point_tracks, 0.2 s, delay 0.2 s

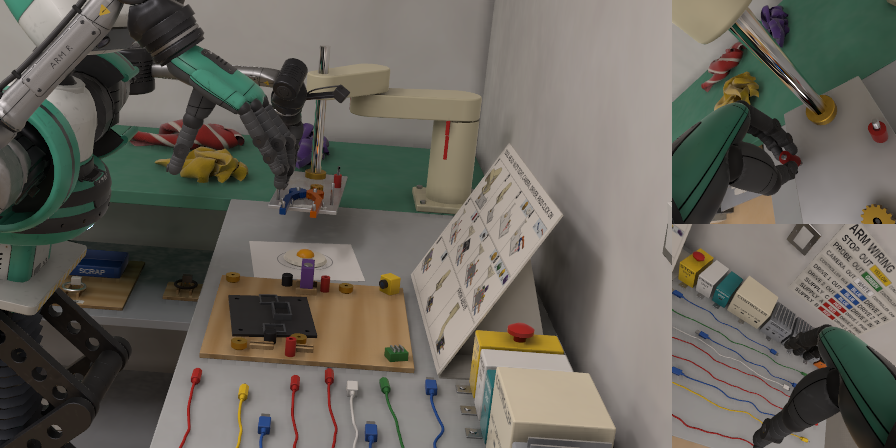R -116 -60 1215, -8 95 31, 99 9 -4, 96, tips 15 -12 123, 21 106 124, 4 106 125, -13 107 122, -28 104 102. L -96 -122 2274, -8 95 32, 9 32 -94, 6, tips 15 -36 124, 24 -56 125, 5 -58 124, -10 -43 55, -22 -42 50. Base. Camera 713, 8 -95 -31
0: (233.2, 58.1, 1.178)
1: (174.8, 163.1, 1.218)
2: (280.8, 173.0, 1.213)
3: (0.015, -0.012, 0.123)
4: (0.021, 0.106, 0.124)
5: (0.004, 0.106, 0.125)
6: (-0.013, 0.107, 0.122)
7: (-0.028, 0.104, 0.102)
10: (291.6, 105.1, 2.236)
11: (288.0, 164.7, 2.262)
12: (287.3, 161.3, 2.286)
13: (0.015, -0.036, 0.124)
14: (0.024, -0.056, 0.125)
15: (0.005, -0.058, 0.124)
16: (-0.010, -0.043, 0.055)
17: (-0.022, -0.042, 0.050)
base: (0.000, 0.000, 0.000)

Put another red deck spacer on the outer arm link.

0: (233.2, 58.2, 1.178)
1: (174.8, 163.2, 1.217)
2: (280.7, 173.0, 1.213)
10: (291.5, 109.9, 2.239)
11: (287.8, 169.0, 2.268)
12: (287.3, 166.3, 2.286)
13: (0.015, -0.050, 0.119)
14: (0.022, -0.048, 0.122)
15: (0.005, -0.050, 0.121)
16: (-0.010, -0.043, 0.056)
17: (-0.021, -0.042, 0.051)
